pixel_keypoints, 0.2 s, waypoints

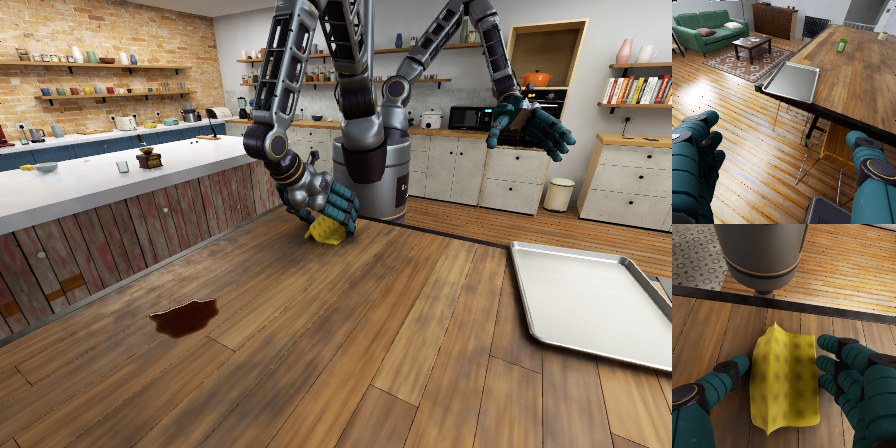R -20 -14 960, 39 48 79, 88 5 -47, 110, tips 0 -73 232, 37 65 235, 0 66 235, -37 74 234. L 654 -270 1057, -9 81 -58, -100 -8 4, 202, tips 0 120 232, 37 -117 234, 0 -117 234, -37 -117 234. Camera 1507, -2 -91 -42

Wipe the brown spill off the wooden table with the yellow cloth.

R475462501476491499509494505t500505500i500496500m500495500r500488500 L680349500656378500721385500
